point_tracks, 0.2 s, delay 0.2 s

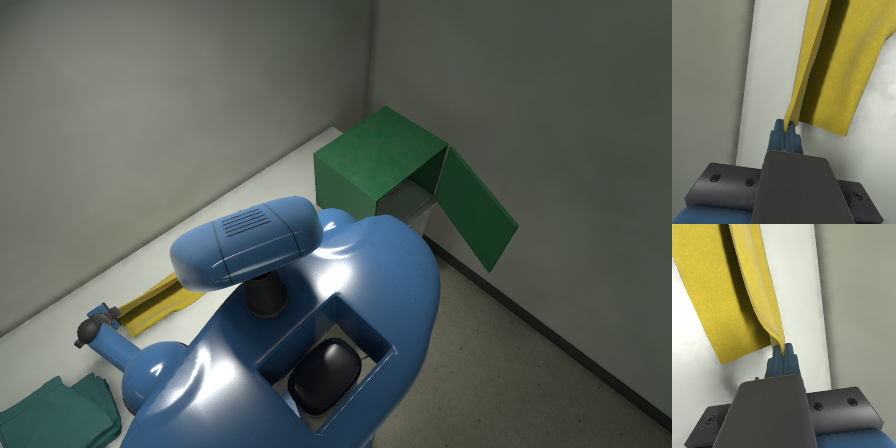R -418 24 1622, -59 23 77, -55 -82 -17, 3. L -778 307 1414, -26 -4 97, 54 82 18, 3. Base. Camera 2270, 0 -59 -80
0: (243.1, 222.0, 1.530)
1: (232.3, 231.3, 1.624)
2: (228.9, 226.6, 1.620)
10: (101.5, 320.4, 1.298)
11: (113.9, 313.7, 1.416)
12: (109.6, 308.6, 1.412)
base: (0.000, 0.000, 0.000)

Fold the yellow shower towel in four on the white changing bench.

0: (243.0, 221.8, 1.529)
1: (232.0, 230.9, 1.624)
2: (229.0, 226.8, 1.620)
10: (101.3, 320.2, 1.297)
11: (113.5, 313.3, 1.415)
12: (109.8, 308.8, 1.412)
